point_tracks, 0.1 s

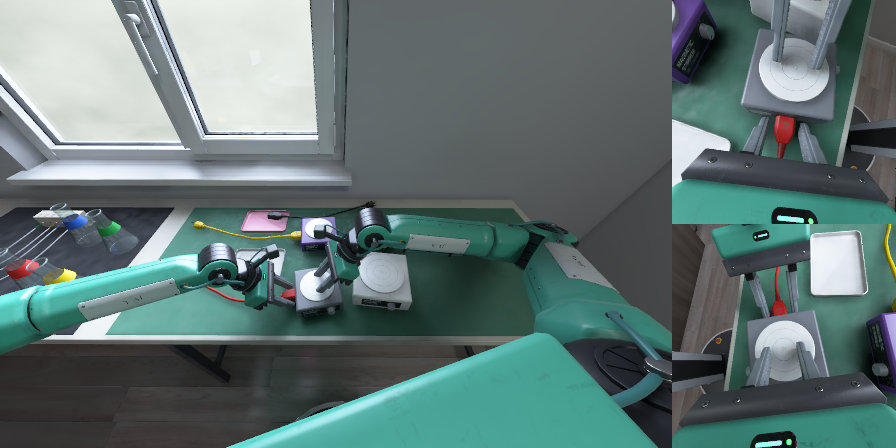R -41 148 584, -57 66 49, -19 -68 70, 36. L -128 190 602, 56 51 65, 19 69 -70, 44. Base. Camera 581, 0 -72 -70
0: (346.4, 252.2, 0.525)
1: (320.9, 289.4, 0.565)
2: (317.8, 270.7, 0.604)
10: (251.4, 278.3, 0.524)
11: (288.0, 305.1, 0.580)
12: (287.0, 283.2, 0.625)
base: (0.000, 0.000, 0.000)

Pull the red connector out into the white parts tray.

0: (345.8, 254.6, 0.532)
1: (321.0, 291.4, 0.571)
2: (318.0, 272.7, 0.611)
10: (251.5, 277.9, 0.525)
11: (287.6, 297.8, 0.594)
12: (287.3, 289.6, 0.611)
